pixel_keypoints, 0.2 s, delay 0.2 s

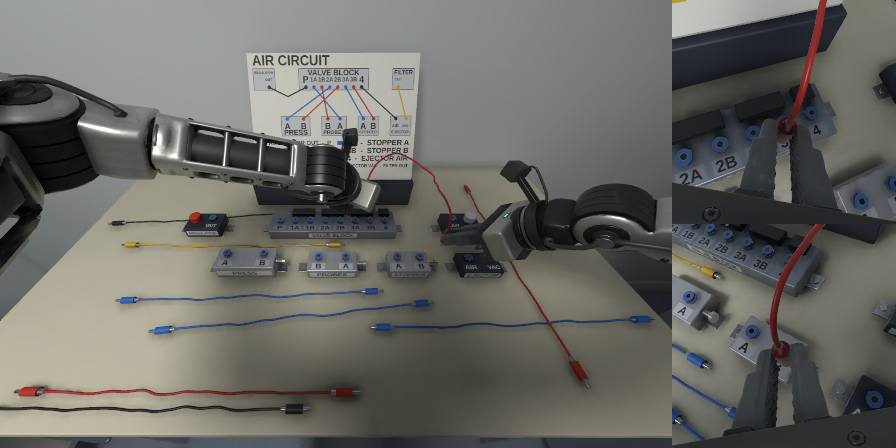R 219 24 466, -46 15 88, 75 -46 47, 12. L 58 -53 541, 36 10 93, 85 37 -37, 12. Base. Head 0 45. Camera 476, 0 -71 -71

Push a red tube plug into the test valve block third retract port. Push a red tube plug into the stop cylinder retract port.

R659510587595520575601513562 L516449582535464571527460562 B500500500
